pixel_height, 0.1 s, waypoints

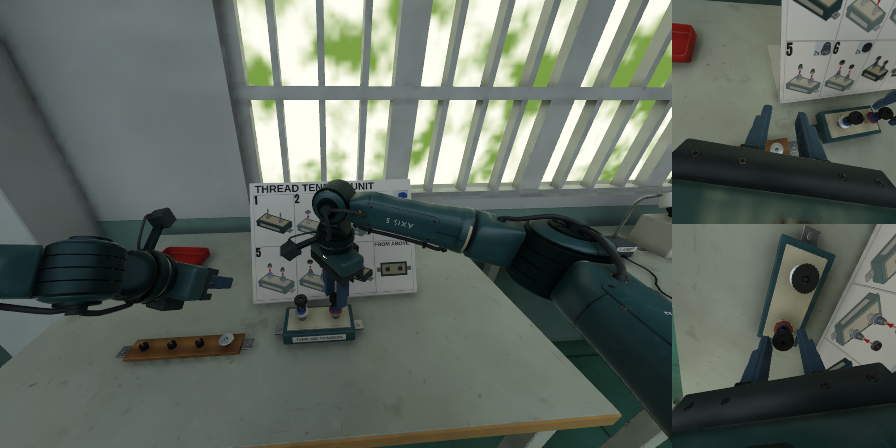R -1 354 363, 0 100 0, -57 0 82, 33. L -226 300 346, 19 68 71, 96 0 -26, 32. Base. Camera 448, 0 46 89, 100 0 0

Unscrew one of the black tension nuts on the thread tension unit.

R335294094500531500499 L215280147500499499500 B500500500
